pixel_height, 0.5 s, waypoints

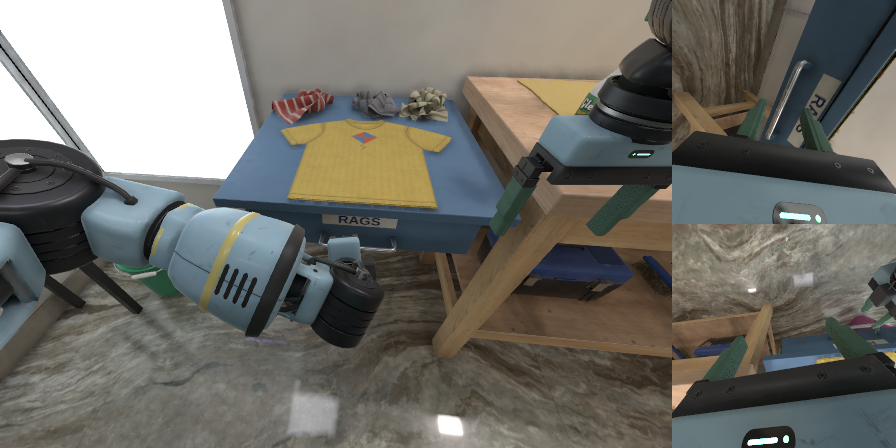R 257 220 221, 0 100 0, -100 0 0, 110. L 21 403 315, 5 59 80, -10 -80 59, 48. Base. Head 0 45. Camera 463, 0 71 71, 100 0 0

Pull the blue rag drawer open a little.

R550223243 L356256041513513511500 B500500500 E500500
